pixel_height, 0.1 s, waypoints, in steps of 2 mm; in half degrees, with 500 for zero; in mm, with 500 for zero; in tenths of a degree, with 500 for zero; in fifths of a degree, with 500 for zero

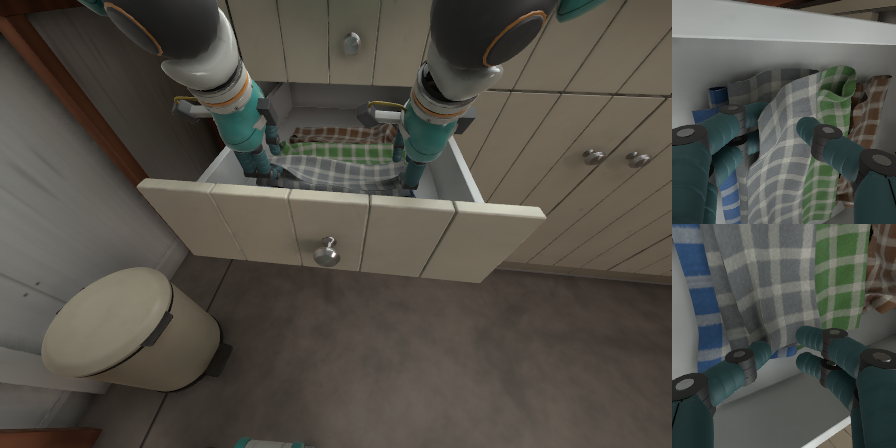R 115 218 323, 6 87 50, 8 -50 86, 18, tips 0 -18 145, 12 17 146, -12 17 147. L -110 217 343, 6 87 49, 11 -50 86, 18, tips 0 18 146, 12 -17 146, -12 -17 147. Base. Head 7 49. Camera 894, 0 75 66, 100 0 0

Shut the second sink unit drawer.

R404166339494500501501t500500500i500500500m500500500 L270159340494500500501t500501500i500499501m500499500 B500500500 E499497
